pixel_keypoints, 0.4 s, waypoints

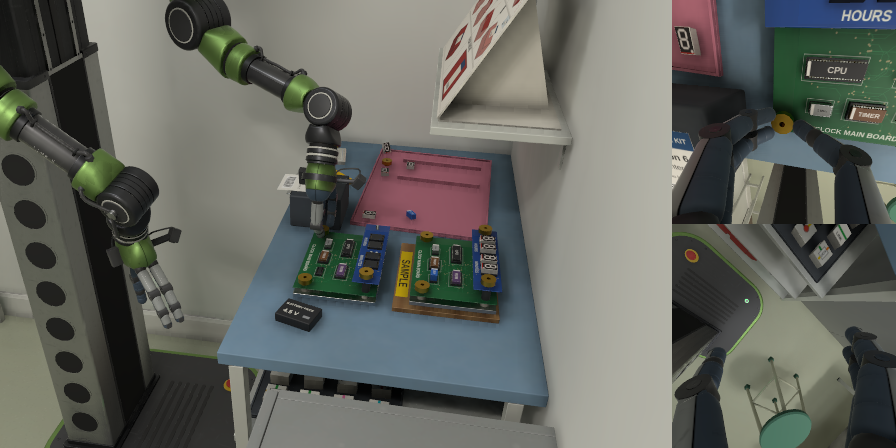R -326 149 1154, 22 91 34, 60 15 -79, 126, tips 0 -75 146, 12 74 147, -12 74 147. L -27 3 1279, 1 77 64, -21 63 -75, 19, tips 0 18 144, 12 -18 146, -12 -17 146. Base. Camera 1503, 2 -86 -51

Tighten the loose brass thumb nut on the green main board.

R299532500i500500500m500500500 L482428501483508503489494498t500500501i500502500m500500500 B500500500
